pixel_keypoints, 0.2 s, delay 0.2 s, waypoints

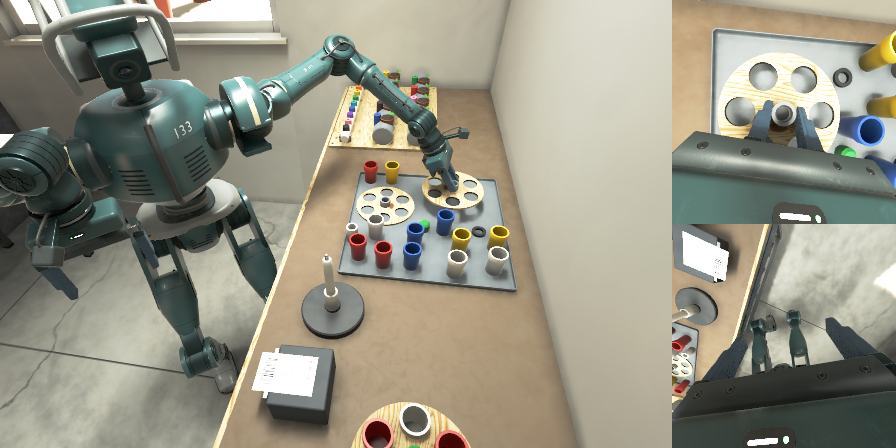R -349 79 594, 6 72 69, -88 36 -30, 110. L 344 -119 1111, 54 72 44, -35 66 -66, 31. Base. Camera 777, -6 -72 -69

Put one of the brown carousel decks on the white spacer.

R236490500 L567381371587444379591431375 B500500500
